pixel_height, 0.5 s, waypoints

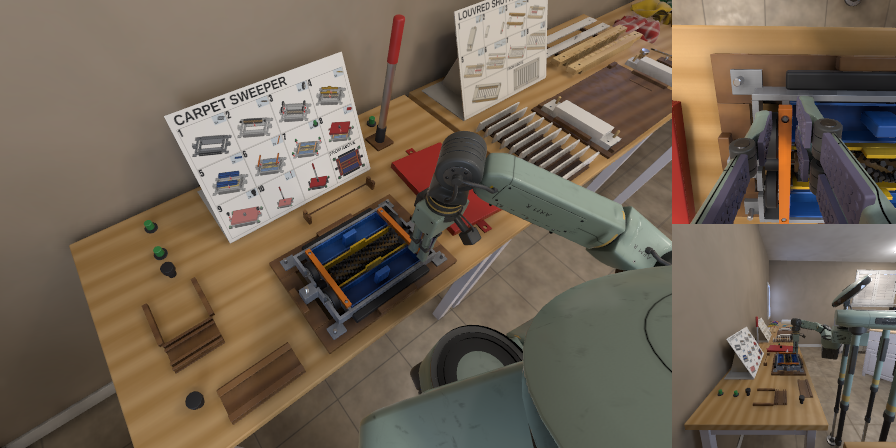R 199 617 378, 1 100 0, -81 0 -59, 20. Base. Camera 694, 2 82 57, 100 -2 0

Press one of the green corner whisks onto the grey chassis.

R459209106500532500506 B500500500
